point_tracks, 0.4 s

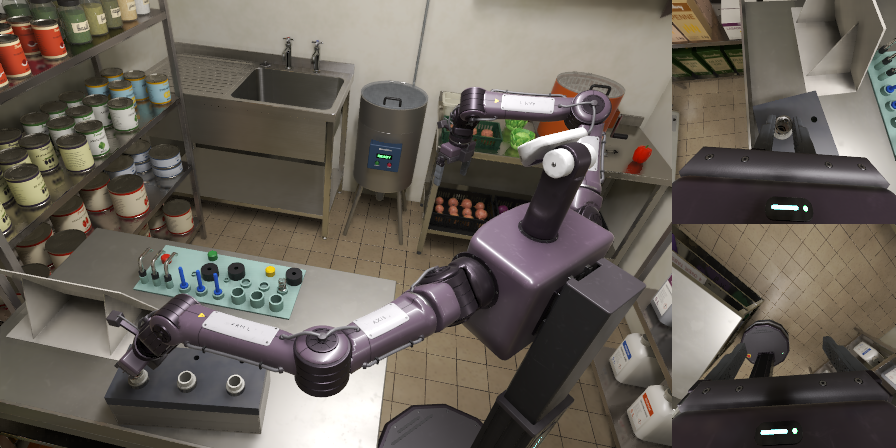R 370 -154 1421, -6 78 63, 82 -32 47, 110. L -462 310 997, -59 46 67, 38 -57 73, 24. Base. Camera 1109, 6 -77 -63
0: (458.1, 142.1, 1.346)
1: (435.1, 180.8, 1.391)
2: (463.3, 169.9, 1.452)
10: (147.1, 345.1, 0.917)
11: (138.0, 352.1, 1.013)
12: (124.0, 367.6, 0.981)
base: (0.000, 0.000, 0.000)

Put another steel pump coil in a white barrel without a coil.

0: (458.0, 142.1, 1.346)
1: (434.9, 180.8, 1.391)
2: (463.2, 169.8, 1.452)
10: (146.2, 345.2, 0.921)
11: (137.2, 353.5, 1.015)
12: (124.7, 367.2, 0.987)
base: (0.000, 0.000, 0.001)
